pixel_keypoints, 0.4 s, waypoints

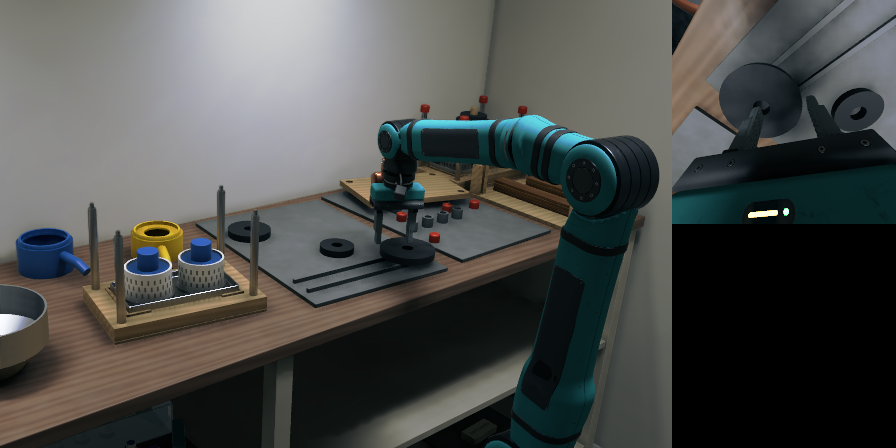R 127 29 1848, -5 93 36, -98 2 -21, 61. Base. Camera 749, 6 -93 -36

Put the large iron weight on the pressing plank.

R559460506 B500500500
